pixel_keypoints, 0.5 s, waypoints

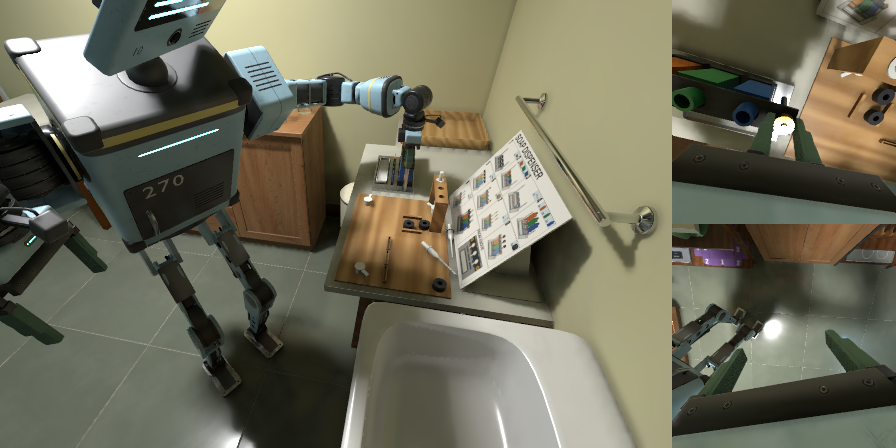R -369 103 445, 17 74 65, 8 64 -76, 110. L 247 -213 1074, 2 76 65, -14 64 -75, 26. Base. Camera 657, -1 -77 -64

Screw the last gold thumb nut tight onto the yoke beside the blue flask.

R168516500 L576356500577411499565401500
